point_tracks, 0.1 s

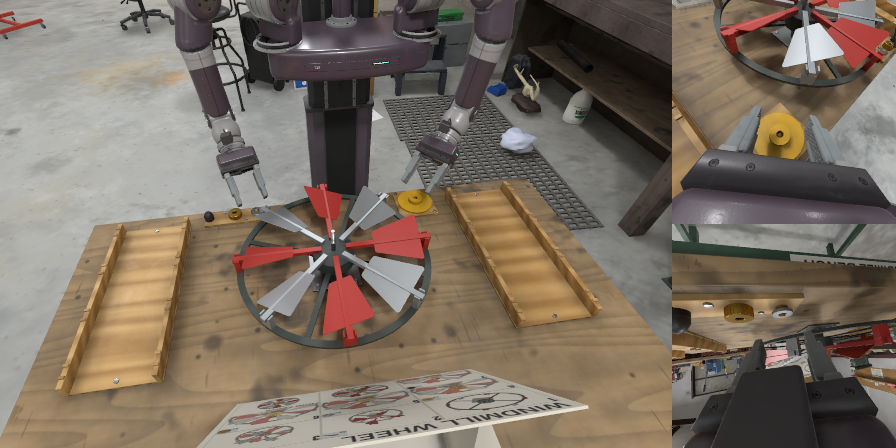R -213 -68 924, 38 92 -7, 88 -34 33, 56. L 210 -103 937, -52 86 4, -74 -47 48, 62. Base. Camera 672, -2 -70 -71
0: (233.6, 153.0, 0.933)
1: (236.0, 200.9, 0.912)
2: (264.8, 191.5, 0.936)
10: (441.6, 142.4, 0.932)
11: (403.6, 176.3, 0.957)
12: (430.8, 189.7, 0.917)
base: (0.000, 0.000, 0.000)

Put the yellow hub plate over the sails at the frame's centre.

0: (233.6, 153.0, 0.933)
1: (235.9, 200.9, 0.912)
2: (264.8, 191.5, 0.936)
10: (441.5, 143.7, 0.935)
11: (404.8, 178.1, 0.958)
12: (429.3, 190.2, 0.922)
